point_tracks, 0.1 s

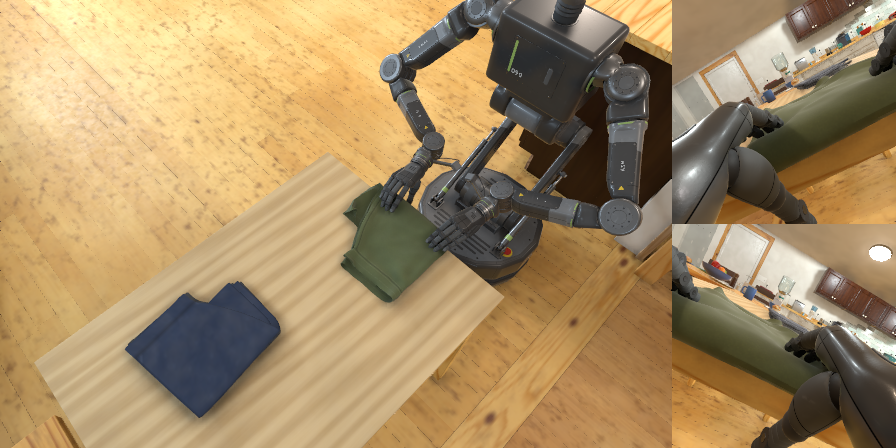R 195 -52 1478, -32 90 30, -54 9 -83, 96, tips 15 -12 123, 21 106 124, 4 108 125, -13 108 122, -28 104 102. L 299 45 1417, -61 64 46, 55 -8 83, 96, tips 15 12 123, 21 -106 124, 4 -108 125, -12 -108 122, -28 -104 102. Base. Camera 1965, -1 -53 -85
0: (413.4, 169.2, 1.442)
1: (406.9, 204.8, 1.527)
2: (390.4, 206.9, 1.430)
3: (0.015, -0.012, 0.123)
4: (0.021, 0.106, 0.124)
5: (0.004, 0.108, 0.125)
6: (-0.013, 0.108, 0.122)
7: (-0.028, 0.104, 0.102)
10: (467.5, 211.4, 1.362)
11: (444.5, 236.2, 1.466)
12: (429.7, 240.4, 1.369)
13: (0.015, 0.012, 0.123)
14: (0.021, -0.106, 0.124)
15: (0.004, -0.108, 0.125)
16: (-0.012, -0.108, 0.122)
17: (-0.028, -0.104, 0.102)
base: (0.000, 0.000, 0.000)

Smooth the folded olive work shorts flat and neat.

0: (414.1, 168.9, 1.445)
1: (407.5, 204.5, 1.530)
2: (391.1, 206.6, 1.433)
5: (0.003, 0.106, 0.125)
6: (-0.013, 0.106, 0.121)
10: (468.2, 210.7, 1.365)
11: (445.1, 235.8, 1.468)
12: (430.5, 239.7, 1.371)
13: (0.015, 0.013, 0.123)
14: (0.021, -0.105, 0.124)
15: (0.005, -0.106, 0.125)
16: (-0.012, -0.106, 0.122)
17: (-0.028, -0.104, 0.103)
